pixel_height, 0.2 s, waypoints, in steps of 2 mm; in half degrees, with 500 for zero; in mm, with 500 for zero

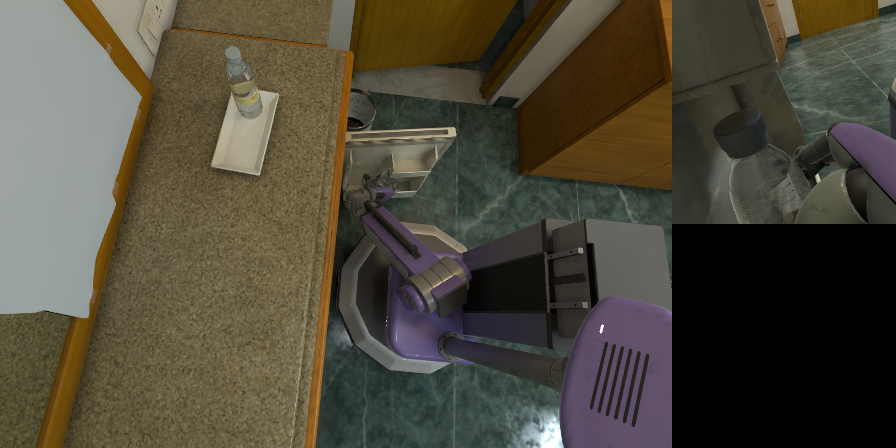R 294 1397 547, 24 58 78, 95 4 -32, 52, tips 15 14 122, 23 82 124, 6 80 123, -8 28 64, -17 31 57. Camera 1613, 5 97 24, 100 -5 0

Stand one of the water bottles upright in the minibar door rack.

R389180105500506499486t504536488i499487499m499481496r500500499l502498502
